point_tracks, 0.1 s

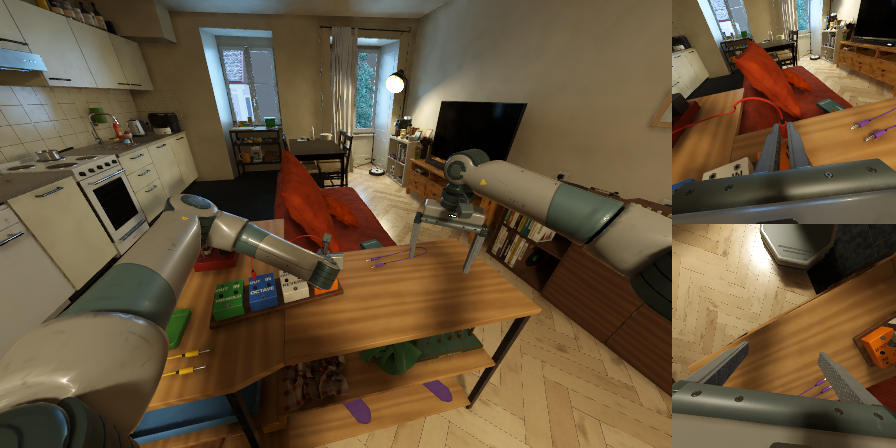R 280 100 616, 0 86 51, -91 -21 35, 128. L -49 108 852, -6 -9 99, 100 -3 6, 12. Base. Head 25 29. Camera 644, 0 -87 -50
0: (448.3, 221.7, 0.555)
1: (467.0, 267.0, 0.590)
2: (409.3, 252.3, 0.642)
10: (322.3, 259.2, 0.732)
11: (326.4, 251.3, 0.852)
12: (317.9, 251.6, 0.851)
base: (0.000, 0.000, 0.000)
head: (0.443, 0.515)

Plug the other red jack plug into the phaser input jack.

0: (448.5, 221.7, 0.555)
1: (467.1, 267.1, 0.590)
2: (409.4, 252.4, 0.642)
10: (322.3, 262.2, 0.739)
11: (324.9, 253.9, 0.858)
12: (319.5, 254.1, 0.857)
base: (0.000, 0.000, 0.001)
